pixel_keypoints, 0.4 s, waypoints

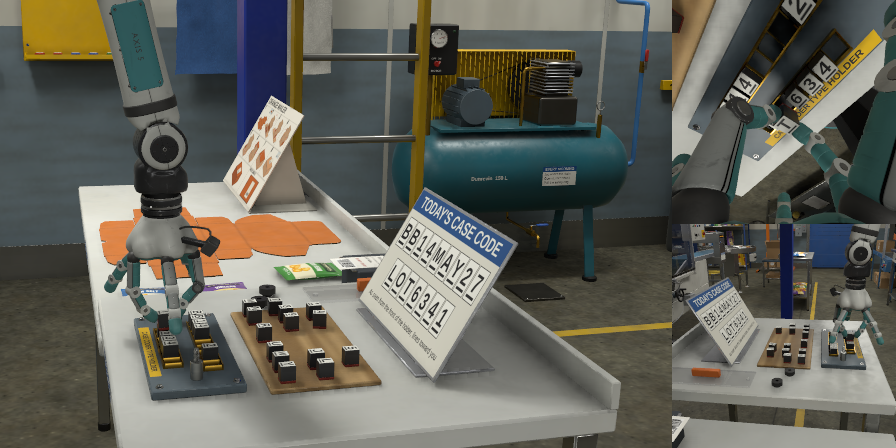R -258 130 1513, -2 97 24, -100 -2 0, 86, tips 0 -18 146, 111 -36 130, 9 14 147, -69 95 129, -111 -36 130. Base. Camera 563, 2 -97 -25

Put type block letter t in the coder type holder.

R327531502358647502298645502t500505497i501499499m497491495r500500500l499499499
